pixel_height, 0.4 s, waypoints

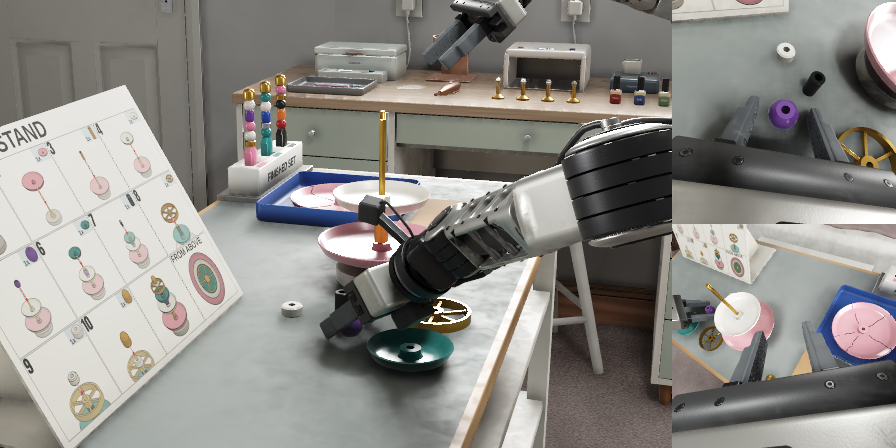R 148 214 1492, -71 64 -29, -37 0 93, 42. L 17 464 1126, -53 64 56, 72 0 69, 56. Base. Camera 484, 0 30 96, 100 0 0

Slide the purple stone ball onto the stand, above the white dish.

R440056270 L351318020500500500466 B500500500
